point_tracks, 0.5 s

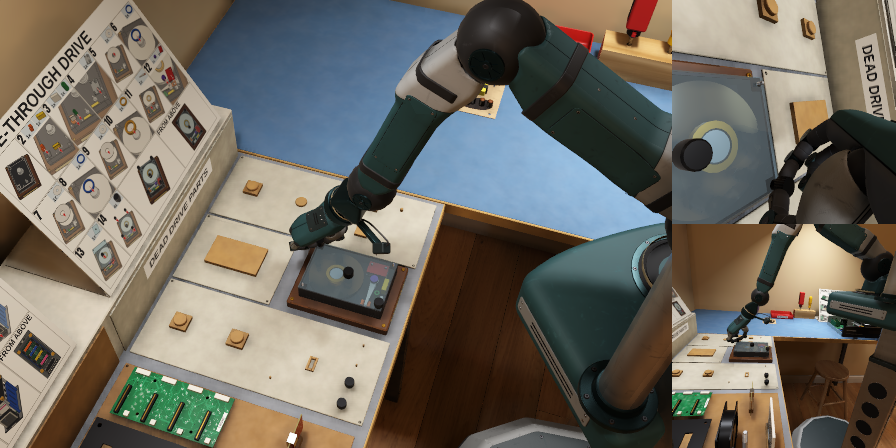R -27 31 1378, 12 23 97, -97 23 7, 3, tips 18 33 105, 20 58 106, 7 43 71. Base. Camera 1145, 0 -62 -79
0: (309.1, 224.8, 1.262)
1: (325.8, 238.9, 1.377)
2: (313.4, 241.8, 1.378)
3: (0.018, 0.033, 0.105)
4: (0.020, 0.058, 0.106)
5: (0.007, 0.043, 0.071)
base: (0.000, 0.000, 0.000)

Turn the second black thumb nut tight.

0: (304.9, 214.4, 1.269)
1: (326.0, 241.3, 1.375)
2: (314.9, 242.2, 1.378)
3: (0.018, 0.041, 0.102)
4: (0.020, 0.050, 0.104)
5: (0.007, 0.043, 0.066)
